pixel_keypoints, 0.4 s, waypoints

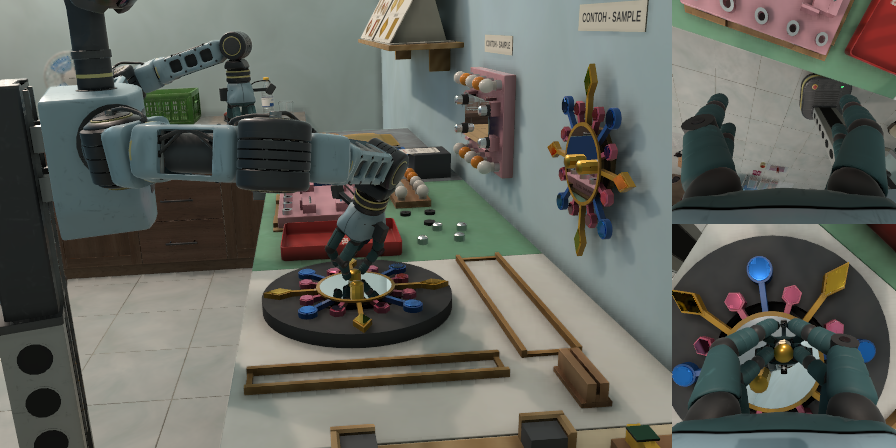R 24 74 1214, -24 78 57, 75 -23 62, 10, tips 19 -14 130, 19 12 130, -19 18 131, -19 -19 131. L -232 -219 1657, 4 96 29, 34 26 -91, 112, tips 19 66 131, 19 -66 131, -19 -66 131, -19 66 131. Base. Camera 488, -4 -96 -29

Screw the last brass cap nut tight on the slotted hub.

R524483496505561504523555500t500498501i500504502m500496500r500505500 L403296500 B500500500
